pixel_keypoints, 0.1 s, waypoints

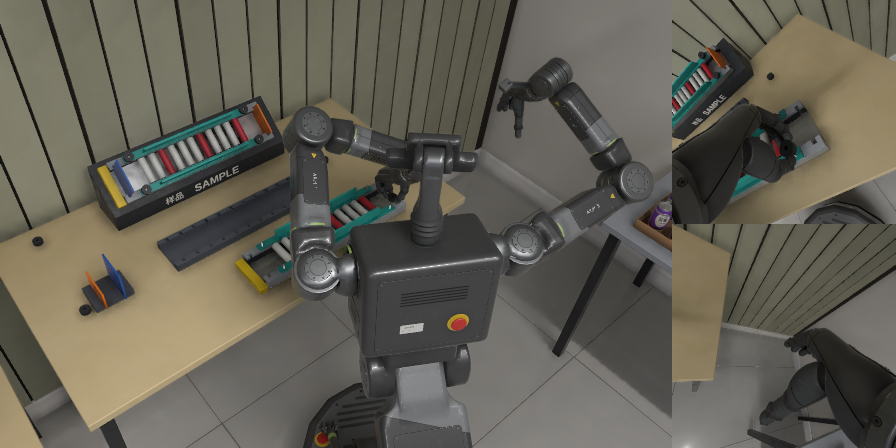R 460 -275 1687, -4 70 71, -19 -70 69, 96, tips 15 -12 123, 21 106 124, 4 106 125, -13 107 122, -28 104 102. L 156 -75 1739, -3 71 71, 63 56 -53, 19, tips 15 -31 124, 24 -65 125, 7 -64 125, -10 -43 56, -22 -42 51. Base. Camera 1260, 3 -70 -71

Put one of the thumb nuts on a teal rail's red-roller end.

R682286500t500500500 L560408500558461502553454498t503482494i498509497m500508497r501501500l501501501 B500500500
